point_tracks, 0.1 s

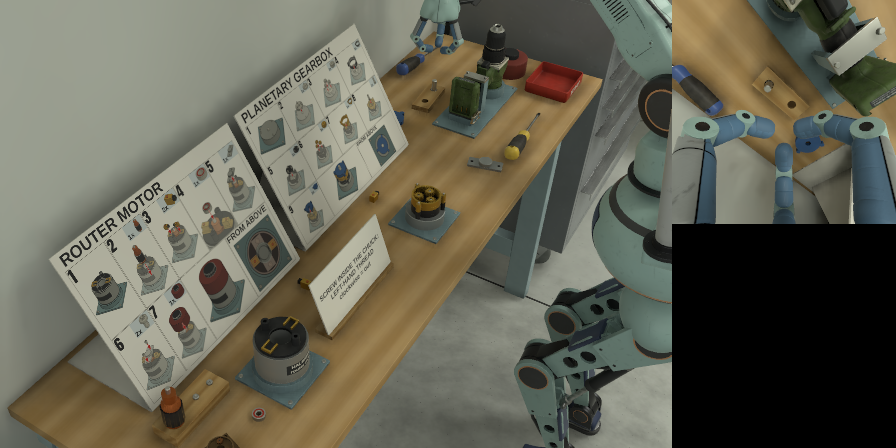R 238 -410 1912, 1 75 66, -24 64 -73, 21, tips 0 -18 133, 16 9 133, -16 9 133. Base. Camera 1086, 0 -75 -66
0: (439.8, 1.9, 1.833)
1: (437.3, 45.1, 1.927)
2: (434.8, 53.6, 1.897)
3: (0.000, -0.018, 0.133)
4: (0.016, 0.009, 0.133)
5: (-0.016, 0.009, 0.133)
base: (0.000, 0.000, 0.000)

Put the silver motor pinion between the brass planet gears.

0: (438.8, 10.7, 1.874)
1: (436.1, 52.6, 1.968)
2: (434.3, 61.0, 1.938)
4: (0.016, 0.010, 0.133)
5: (-0.016, 0.010, 0.133)
